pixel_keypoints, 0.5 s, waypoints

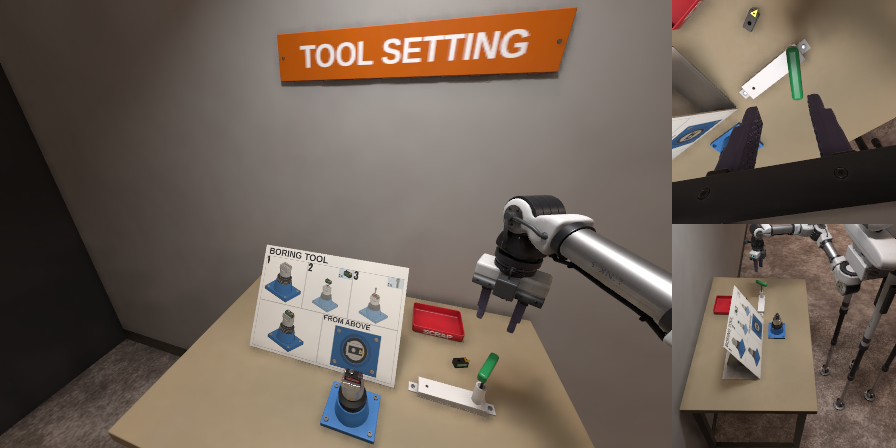R 322 189 510, -1 91 41, 74 28 -62, 44. Base. Camera 640, 0 -91 -41

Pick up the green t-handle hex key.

R676592542644648540677675535 B500500500
